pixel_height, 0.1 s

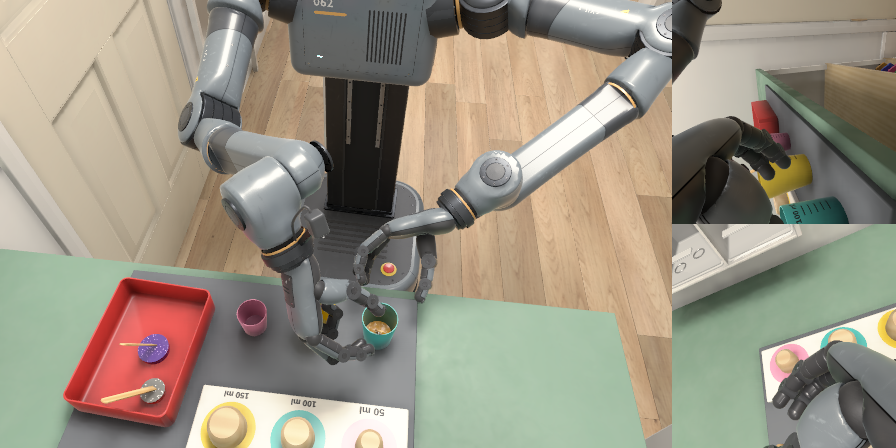R 41 600 292, 83 55 1, -35 55 -76, 34, tips 17 21 124, 26 72 125, 6 72 124, -13 40 66. L 87 676 403, -27 58 -76, 94 1 -33, 73, tips 17 -2 123, 28 -91 125, 6 -92 125, -17 -91 121. Camera 752, 0 79 61, 100 0 0

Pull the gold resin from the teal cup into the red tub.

R367327152500500500501t500500500i500500500m500500500r500501499 L391283076500500500501t500501501i500500500m500500500r500500500
